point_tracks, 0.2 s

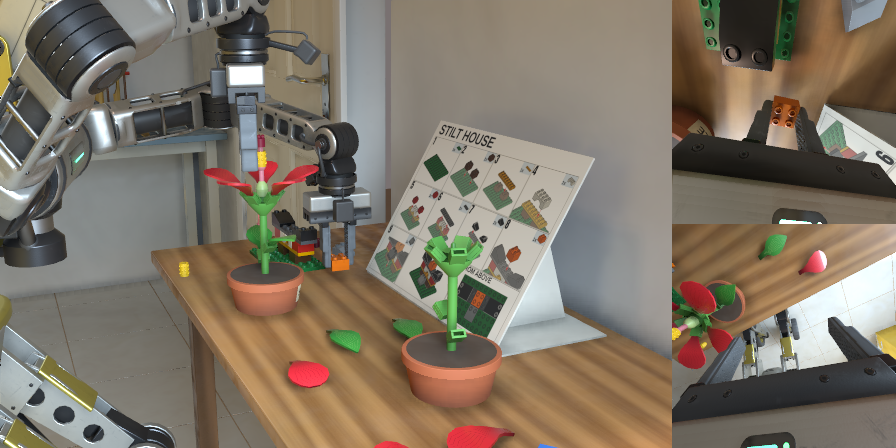R -117 -94 1126, 1 97 26, 13 25 -96, 110. L 3 61 1491, 2 97 26, 95 -9 29, 30. Base. Camera 475, -2 -97 -26
0: (243.3, 61.3, 1.096)
1: (245.8, 144.8, 1.189)
2: (248.6, 161.6, 1.064)
10: (335.8, 191.2, 1.461)
11: (350.4, 256.1, 1.499)
12: (323.2, 259.1, 1.484)
base: (0.000, 0.000, 0.000)

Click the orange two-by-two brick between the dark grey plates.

0: (243.3, 61.2, 1.096)
1: (245.8, 144.8, 1.189)
2: (248.6, 161.6, 1.064)
10: (329.7, 164.5, 1.461)
11: (341.8, 230.4, 1.498)
12: (320.0, 232.6, 1.486)
